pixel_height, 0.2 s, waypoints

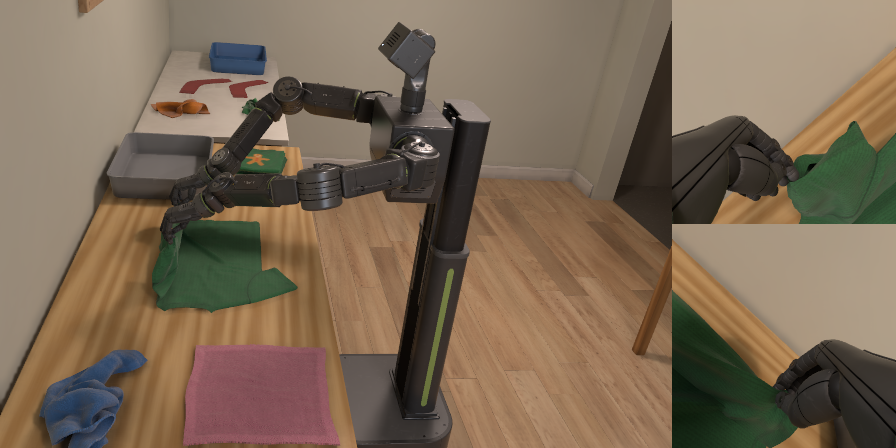R -397 892 1770, -24 97 -3, -96 -24 -11, 0, tips 11 43 100, 18 48 105, 4 50 106, -10 42 102, -23 44 92. L -345 817 1442, -25 97 -3, 96 26 11, 0, tips 12 -53 96, 17 -38 102, 4 -42 103, -10 -40 102, -24 -41 92. Base. Camera 964, 4 46 89, 100 -10 0

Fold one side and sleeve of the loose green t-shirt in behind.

R178206072500500498500t506520487i499482491m501488494r500500500l500500500 L170236147500500499500t505487491i499511494m500507497r500499500l500499500 B498500500
